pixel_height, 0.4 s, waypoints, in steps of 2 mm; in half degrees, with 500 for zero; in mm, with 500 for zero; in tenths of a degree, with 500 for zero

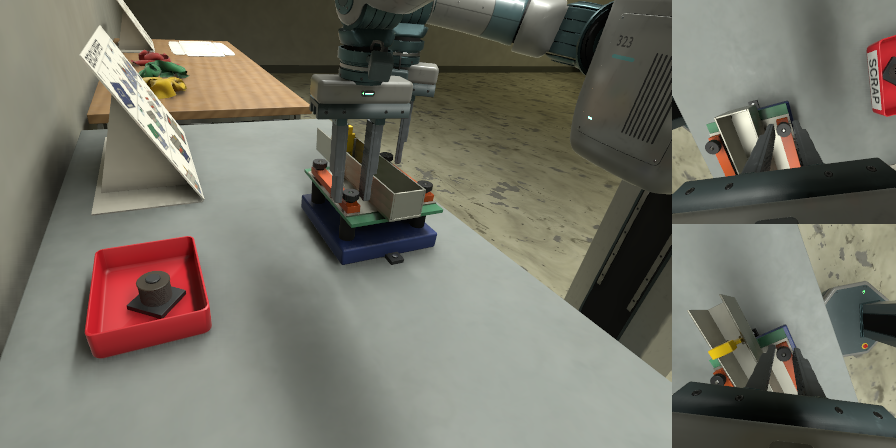R 116 264 710, 0 100 0, 99 0 -16, 33. L 42 263 537, 0 100 0, -96 0 -28, 33. Base. Camera 1175, 4 51 86, 100 -7 0

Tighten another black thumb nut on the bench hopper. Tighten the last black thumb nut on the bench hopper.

R386153455500536500481 L350190456500536500481 B500500500
